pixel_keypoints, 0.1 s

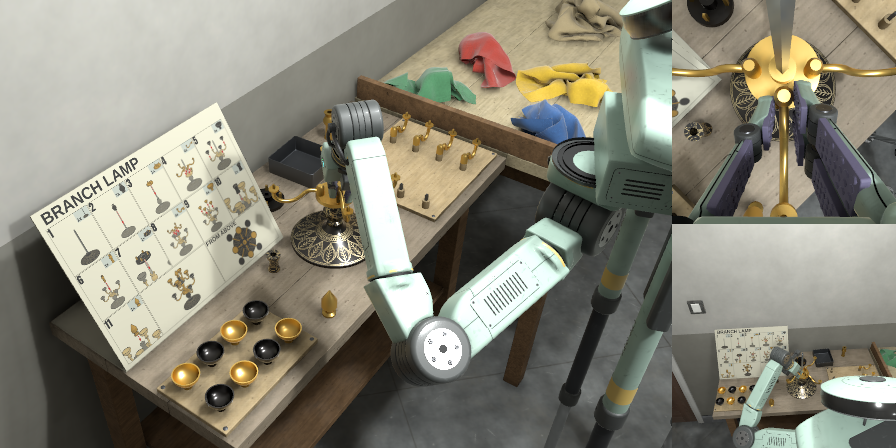R 8 -64 1370, -10 37 92, 98 -10 14, 15. Base. Camera 981, 2 -77 -64

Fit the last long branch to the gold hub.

R510407503496451503510450502 B500500500
